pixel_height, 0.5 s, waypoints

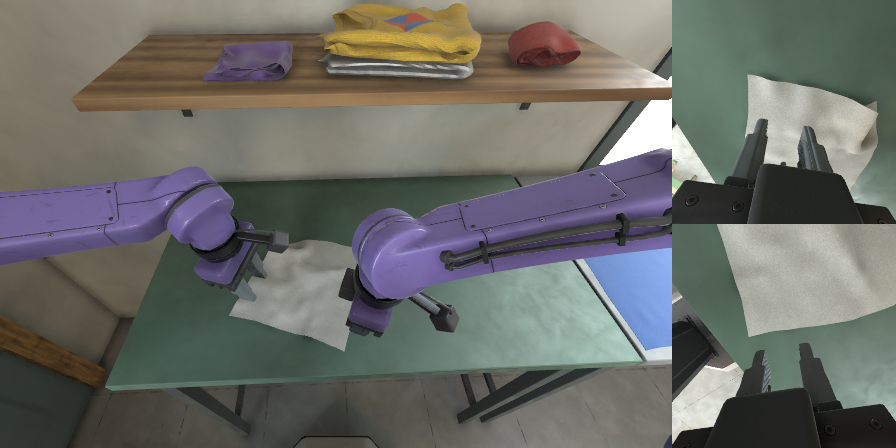R 44 453 208, -9 99 12, 32 -8 94, 33. L -148 457 270, 13 99 6, 28 -10 96, 34. Base. Head 0 48. Camera 519, 0 74 67, 100 0 0

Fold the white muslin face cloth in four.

R338330043494508502500 L234299042492493500500 B500500500
